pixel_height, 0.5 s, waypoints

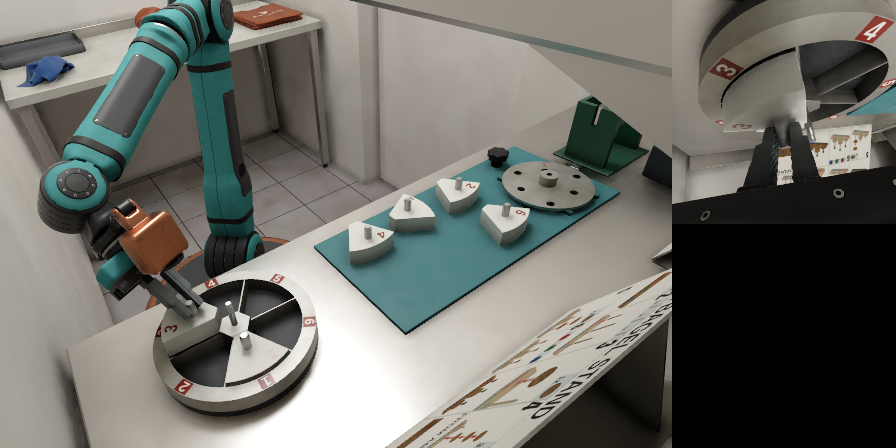R -255 490 454, 65 68 -34, 48 -2 88, 13. Camera 583, -5 61 79, 100 7 0

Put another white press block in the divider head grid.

R191316069500500500487
